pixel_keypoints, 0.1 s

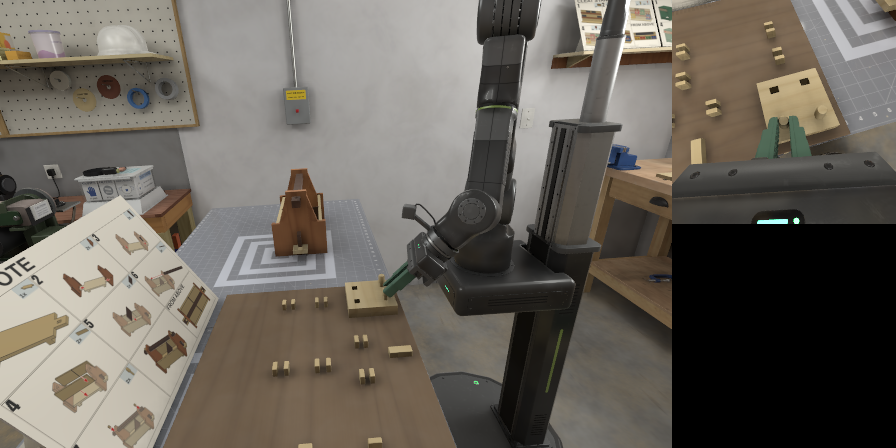R 112 130 708, -62 68 39, 15 -38 91, 13. Base. Camera 453, -5 -92 -38

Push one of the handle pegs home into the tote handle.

R596522488552584498552576482 B500500500
